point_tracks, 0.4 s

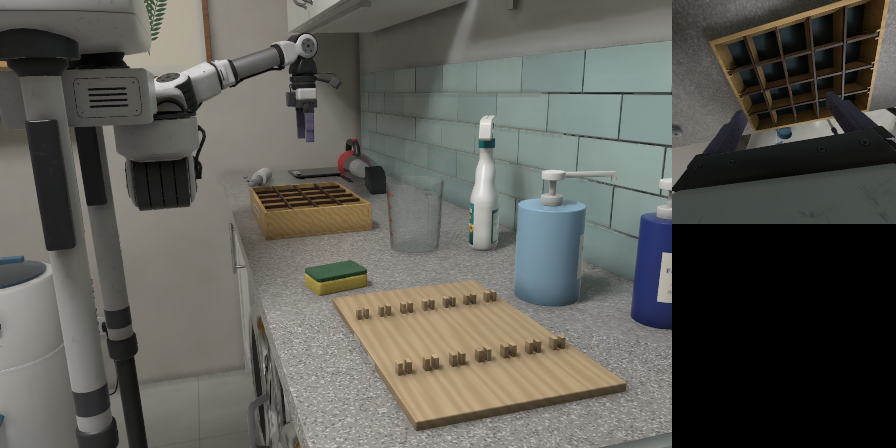R -80 -233 1443, 3 97 24, 24 23 -94, 110. Base. Camera 1248, -3 -97 -24
0: (302.6, 87.8, 1.414)
1: (300.0, 132.9, 1.505)
2: (309.3, 136.7, 1.382)
base: (0.000, 0.000, 0.000)

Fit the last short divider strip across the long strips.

done
